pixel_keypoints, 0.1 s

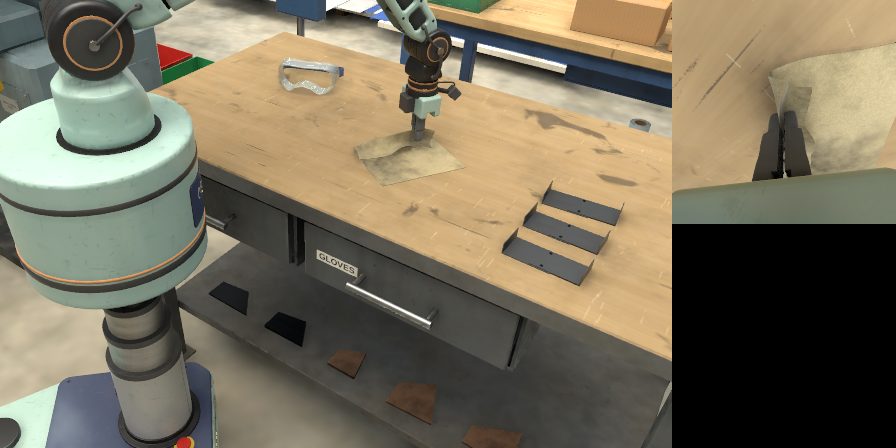R 180 -181 1400, -2 80 60, 42 55 -72, 3. Camera 875, 2 -80 -60

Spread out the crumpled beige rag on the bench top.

R584300496574367503584382490
